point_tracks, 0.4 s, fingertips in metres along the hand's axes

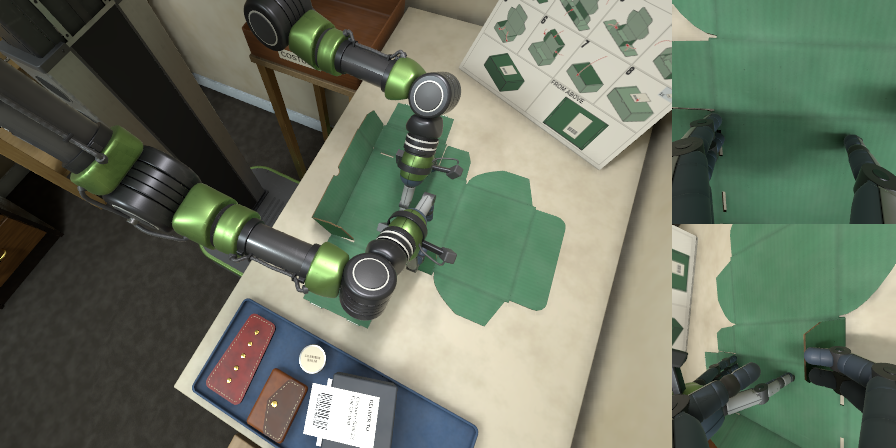R 172 16 652, 49 -3 87, -28 94 18, 44, tips 0 -31 130, 12 28 131, -12 31 131. L 180 -73 756, 19 40 90, -46 84 -28, 126, tips 0 76 145, 12 -75 147, -12 -73 147. Base. Camera 706, -9 -37 -93
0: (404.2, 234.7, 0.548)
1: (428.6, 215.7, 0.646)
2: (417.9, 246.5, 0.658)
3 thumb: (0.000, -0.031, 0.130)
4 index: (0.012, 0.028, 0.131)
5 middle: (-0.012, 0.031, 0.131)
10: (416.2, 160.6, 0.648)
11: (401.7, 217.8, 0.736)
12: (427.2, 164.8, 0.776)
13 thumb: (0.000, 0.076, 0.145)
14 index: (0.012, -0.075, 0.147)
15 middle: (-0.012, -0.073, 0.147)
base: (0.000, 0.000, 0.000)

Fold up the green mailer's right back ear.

0: (413.2, 226.3, 0.601)
1: (430.0, 207.8, 0.703)
2: (421.0, 237.1, 0.715)
3 thumb: (0.000, -0.031, 0.129)
4 index: (0.012, 0.031, 0.131)
10: (413.8, 163.3, 0.662)
11: (399.7, 217.8, 0.750)
12: (423.8, 169.3, 0.789)
13 thumb: (0.000, 0.072, 0.147)
14 index: (0.012, -0.074, 0.147)
15 middle: (-0.012, -0.050, 0.153)
